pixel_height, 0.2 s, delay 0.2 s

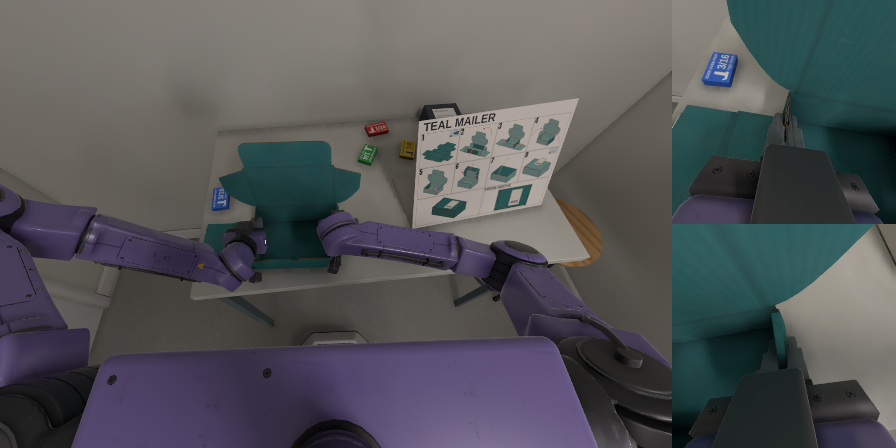R 5 634 344, -1 83 55, 100 -1 4, 13. L -220 624 345, -3 57 82, 100 -1 4, 7. Base. Head -2 61. Camera 676, 0 88 48, 100 0 0

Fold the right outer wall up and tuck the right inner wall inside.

R337226032499500502495 L255223046501500501493 B500500500 E501500
